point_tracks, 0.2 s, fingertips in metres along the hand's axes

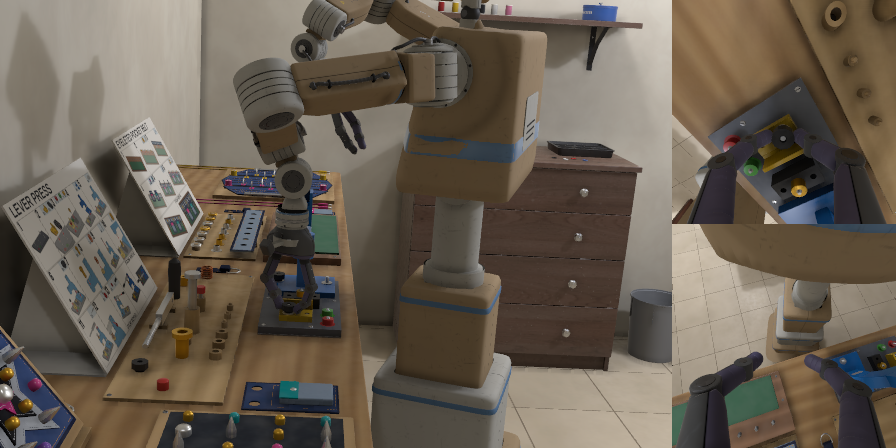R 46 -173 1862, 44 89 7, -32 23 -92, 47, tips 0 -33 146, 0 32 146. L -87 146 1551, -6 97 24, -88 -16 45, 21, tips 0 18 145, 0 -20 146. Base. Camera 562, 5 -97 -24
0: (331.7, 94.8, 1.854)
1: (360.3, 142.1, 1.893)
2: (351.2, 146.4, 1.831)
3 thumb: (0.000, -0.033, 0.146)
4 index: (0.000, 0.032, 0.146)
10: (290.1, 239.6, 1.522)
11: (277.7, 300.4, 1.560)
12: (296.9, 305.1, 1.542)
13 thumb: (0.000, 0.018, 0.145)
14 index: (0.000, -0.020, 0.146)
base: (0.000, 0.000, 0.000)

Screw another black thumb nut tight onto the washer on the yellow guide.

4 index: (0.000, 0.031, 0.147)
10: (290.1, 239.3, 1.522)
11: (276.0, 299.6, 1.562)
12: (298.4, 305.2, 1.540)
13 thumb: (0.000, 0.022, 0.145)
14 index: (0.000, -0.023, 0.146)
